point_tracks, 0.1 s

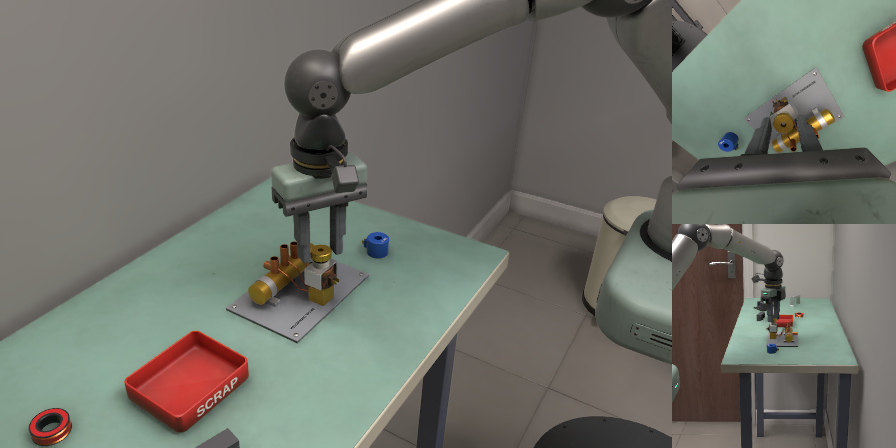R -21 31 856, 0 85 52, -90 23 -38, 36. Camera 560, 0 -86 -52
0: (318.3, 164.8, 0.793)
1: (338.3, 241.6, 0.866)
2: (299.9, 251.7, 0.845)

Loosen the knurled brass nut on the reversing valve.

0: (318.2, 164.8, 0.793)
1: (340.4, 246.8, 0.855)
2: (298.2, 246.4, 0.856)
